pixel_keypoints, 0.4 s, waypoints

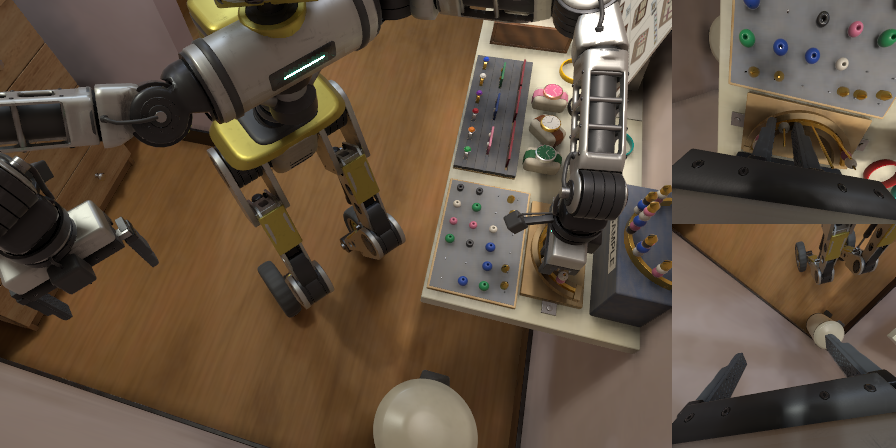R -290 74 606, 9 47 88, 82 -53 20, 110. L 357 60 809, 9 47 88, 28 -86 43, 23. Base. Camera 812, -9 -47 -88

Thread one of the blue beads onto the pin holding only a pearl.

L738480438714516449711555444 B500500500
